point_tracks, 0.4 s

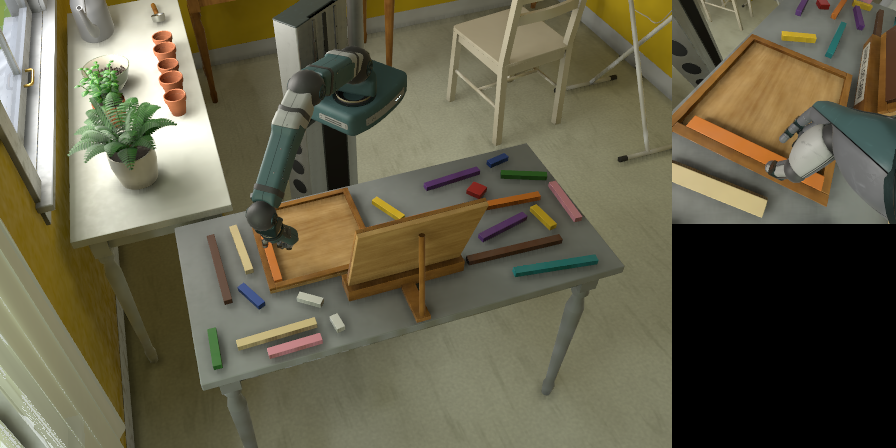R -174 61 1878, -43 40 81, 90 9 43, 21, tips 15 22 124, 15 72 126, 6 44 74. Base. Camera 2216, -5 -69 -72
0: (289.4, 227.4, 1.781)
1: (266.8, 243.7, 1.869)
2: (280.4, 244.9, 1.887)
3: (0.015, 0.022, 0.124)
4: (0.015, 0.072, 0.126)
5: (0.006, 0.044, 0.074)
base: (0.000, 0.000, 0.000)

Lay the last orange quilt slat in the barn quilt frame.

0: (331.7, 214.5, 1.783)
1: (304.1, 226.7, 1.870)
2: (316.7, 232.3, 1.886)
3: (0.015, 0.021, 0.124)
